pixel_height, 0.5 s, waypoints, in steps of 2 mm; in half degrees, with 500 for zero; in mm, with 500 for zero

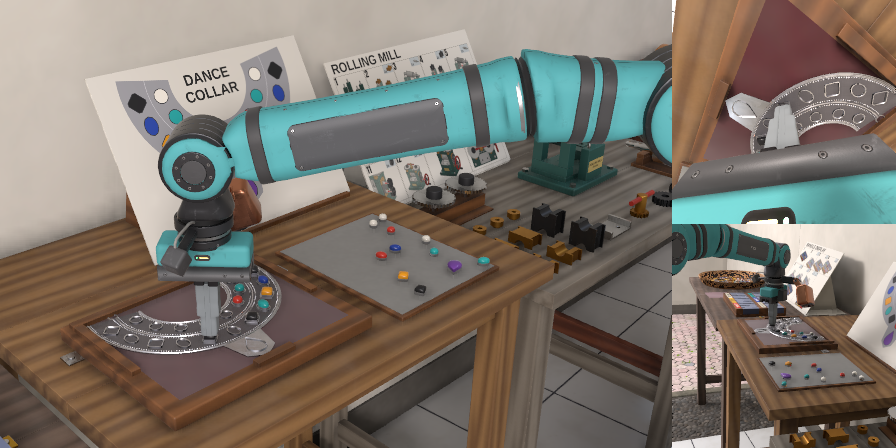R -154 585 939, 0 100 0, -100 0 2, 0. Camera 1450, 0 43 90, 100 -1 0

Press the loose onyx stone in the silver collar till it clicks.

R222304443500502499523
